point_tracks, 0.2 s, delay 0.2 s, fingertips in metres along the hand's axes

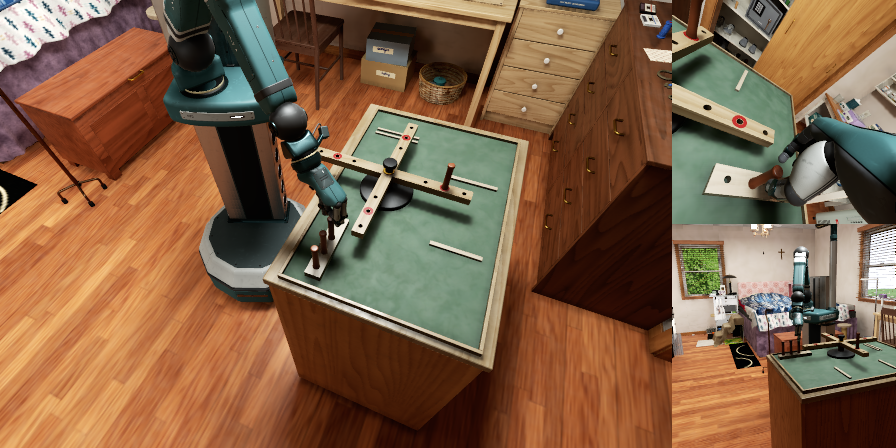R -11 -17 843, 0 62 79, 65 60 -47, 16, tips 15 25 124, 16 69 125, 6 43 74. Base. Camera 767, -1 -61 -79
0: (329.9, 178.7, 0.749)
1: (325.5, 211.0, 0.851)
2: (335.4, 220.1, 0.835)
3 thumb: (0.015, 0.025, 0.124)
4 index: (0.016, 0.069, 0.125)
5 middle: (0.006, 0.043, 0.074)
base: (0.000, 0.000, 0.000)

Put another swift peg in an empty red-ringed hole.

0: (328.7, 186.3, 0.765)
1: (324.6, 217.1, 0.868)
2: (334.4, 226.2, 0.851)
4 index: (0.015, 0.069, 0.125)
5 middle: (0.006, 0.044, 0.074)
